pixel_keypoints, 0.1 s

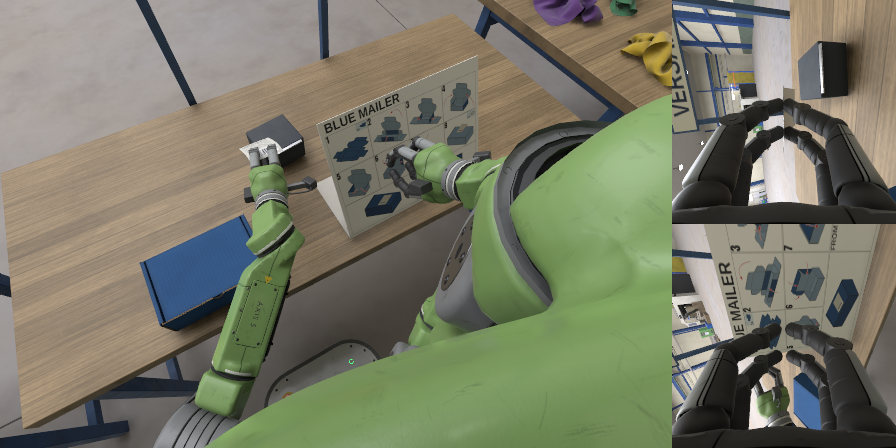R 125 -113 617, -37 -30 88, 31 85 42, 4, tips 18 -10 146, 18 10 146, -18 10 146, -18 -10 147. L -152 -147 705, -21 -70 68, 7 69 72, 0, tips 19 5 146, 18 -7 147, -18 -6 146, -18 6 146. Base. Camera 1547, 0 -46 -89

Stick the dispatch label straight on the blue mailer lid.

R605427502563400499565421503t500500500i500500500m500500500r500500500 L434450501t500494497i500511495m500510495r500492497 B498502500
